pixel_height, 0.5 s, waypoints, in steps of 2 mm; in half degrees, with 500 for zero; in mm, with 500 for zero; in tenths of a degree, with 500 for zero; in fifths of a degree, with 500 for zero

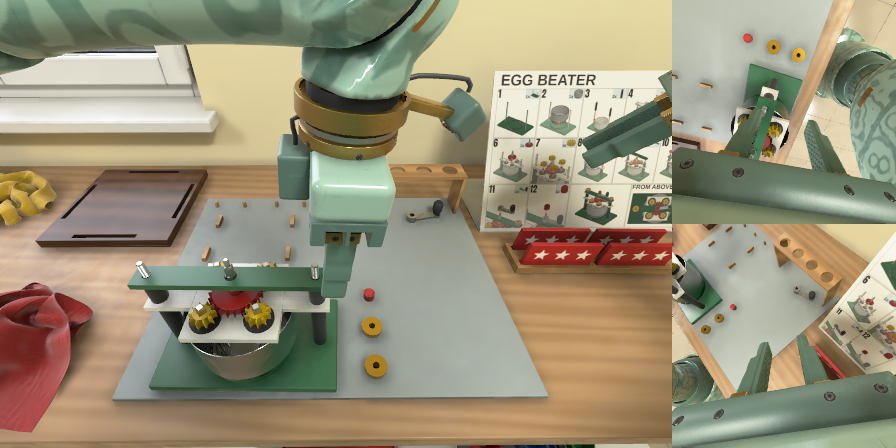R 319 188 347, -53 79 30, 50 0 87, 32. L -3 216 194, -9 100 1, 6 2 -100, 52. Base. Head 0 42. Camera 1281, 0 67 74, 100 0 0

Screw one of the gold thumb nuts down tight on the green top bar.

R596148546500500500500 L384319488501493495500 B500500500
